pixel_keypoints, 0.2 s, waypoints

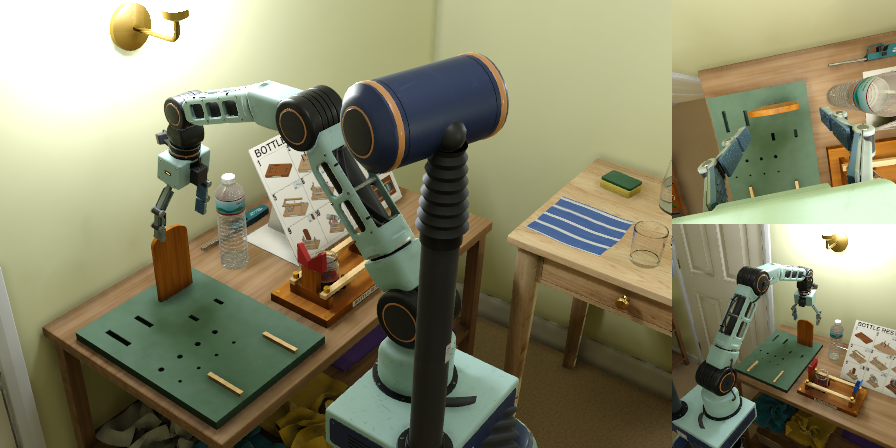R -332 -5 1840, -15 77 62, 55 -45 70, 116. Base. Camera 1964, 0 -85 -53

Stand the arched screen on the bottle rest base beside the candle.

R336434501310521504357481501 B500500500
